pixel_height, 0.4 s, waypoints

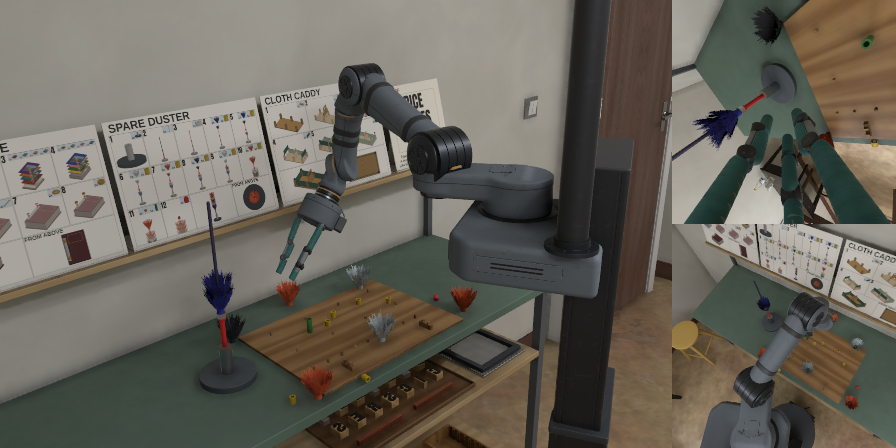R -144 666 1476, -47 78 -41, 39 61 69, 32. Base. Camera 888, -1 35 94, 100 4 0

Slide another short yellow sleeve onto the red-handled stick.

R324287134547486471500 B500500500
